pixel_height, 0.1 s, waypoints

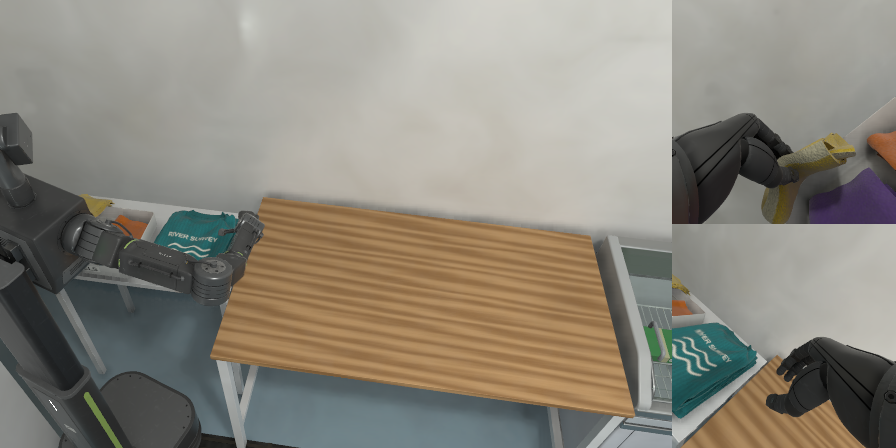R -262 1322 1237, -18 97 19, -6 -21 98, 27, tips 13 19 105, 18 59 106, 3 59 105, -10 59 102, -23 61 92. L -946 1483 1483, 7 84 54, -11 54 -83, 8, tips 10 -22 106, 18 -43 106, 3 -43 106, -11 -39 102, -23 -40 92. Base. Camera 1651, 2 72 69, 100 -3 0

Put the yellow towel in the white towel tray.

R241230329501500501499t500501500m500499500r500500500 L068212156501500499492t502493499i500503499m500501499r500499500l500500500 B500500500
